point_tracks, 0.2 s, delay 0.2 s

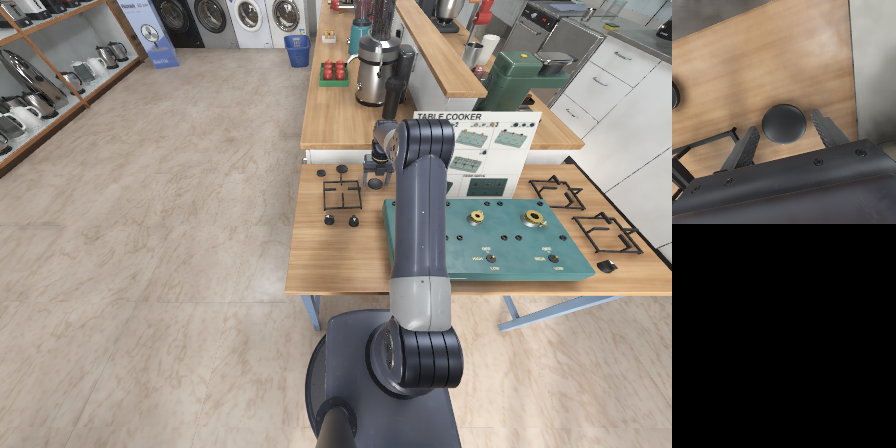R 158 -166 897, 0 57 82, 100 1 0, 76. Base. Head 0 55. Camera 655, 0 -57 -82
0: (379.4, 157.2, 0.798)
1: (362.5, 181.4, 0.897)
2: (386.4, 181.5, 0.897)
base: (0.000, 0.000, 0.000)
head: (-0.002, 0.959)

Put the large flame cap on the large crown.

0: (379.6, 157.2, 0.799)
1: (367.7, 181.4, 0.898)
2: (381.3, 181.5, 0.898)
head: (-0.001, 0.957)
